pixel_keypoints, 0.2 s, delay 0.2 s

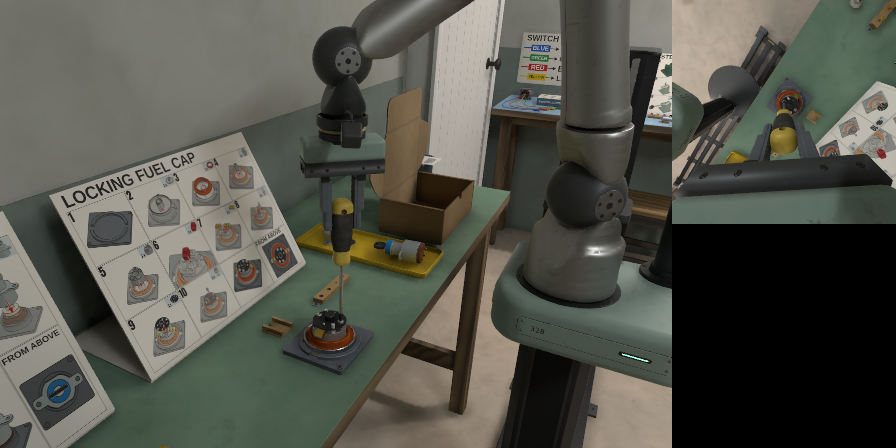R 8 -6 760, 0 92 39, -98 8 -19, 31. Base. Camera 1327, 1 -91 -40

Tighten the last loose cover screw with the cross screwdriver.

R507372501511497487500491516 B500500500
